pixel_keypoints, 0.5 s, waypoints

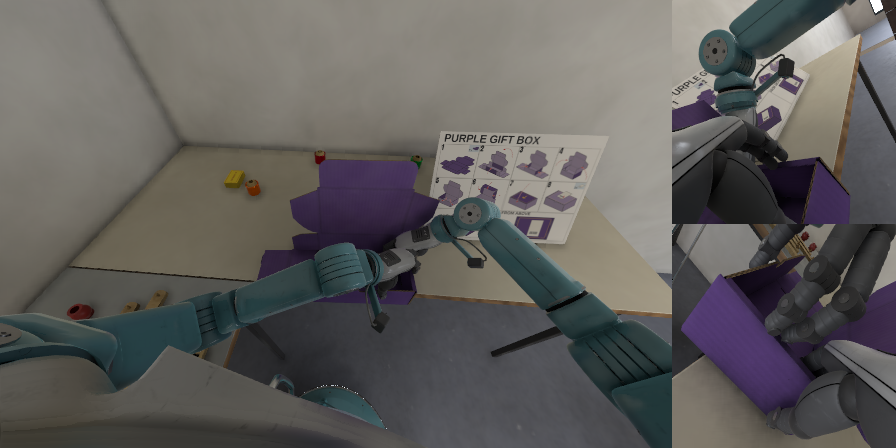R 186 94 617, 3 53 85, -100 -3 5, 16, tips 14 43 124, 22 74 125, 4 75 124. L 142 130 508, 24 58 78, -77 60 -21, 80, tips 14 1 125, 21 -94 126, 4 -95 126. Base. Head 17 50. Camera 1335, 0 -64 -77

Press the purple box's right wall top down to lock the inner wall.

R576517504574550502552548504t501479500i499500500m500502502 L559549530546605523570571520t502488501i500507501m500504500 B500500500
